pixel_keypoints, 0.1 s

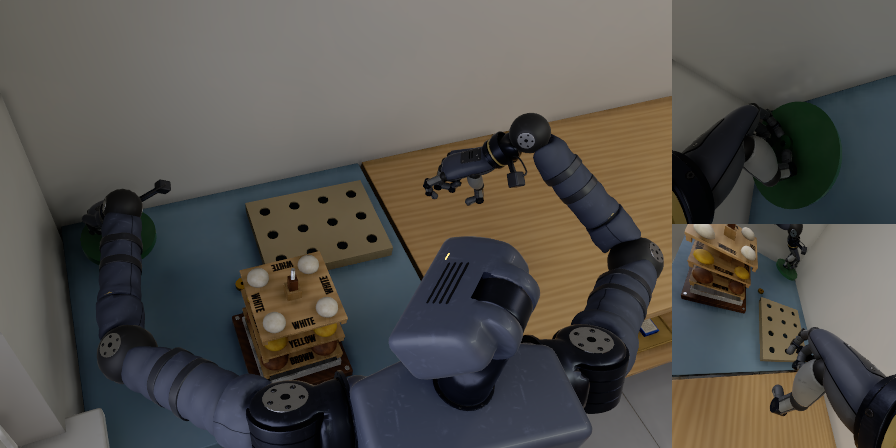R 235 -47 1319, -7 65 76, -98 -17 6, 36, tips 15 12 111, 15 82 112, 6 44 74, -10 40 66, -21 39 59. L -483 26 1425, -8 64 77, 70 58 -41, 12, tips 18 -28 107, 18 -64 108, 6 -45 63, -10 -42 56, -22 -41 51. Base. Camera 1199, 7 -64 -77

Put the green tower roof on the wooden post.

R626401500625468500602461500t500500499m500500500r500500500l500500500 L286452478298512480294504478t500493496i502511495m500500500r500499499l500500500 B500500500
